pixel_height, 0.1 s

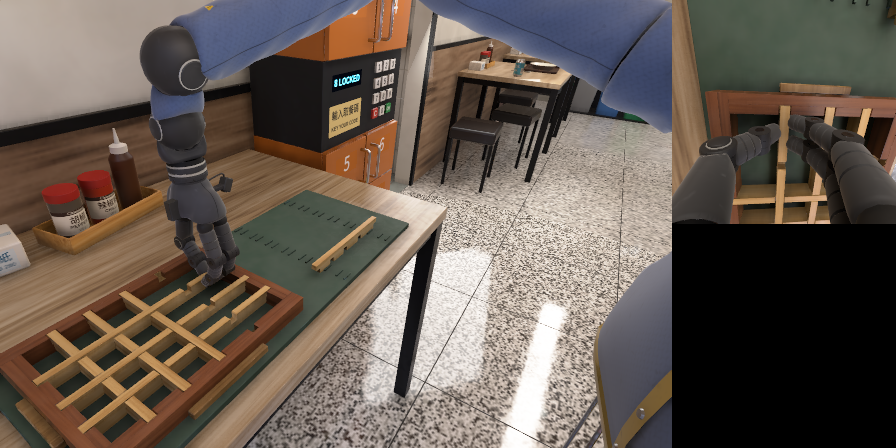R -215 440 577, 6 100 -5, 83 -8 -56, 6, tips 0 -15 176, 15 13 178, -15 13 177. Base. Camera 489, 2 50 86, 100 -4 0

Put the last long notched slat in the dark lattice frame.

R208270045499500500494t500526486i500480491m500480491 B500500500
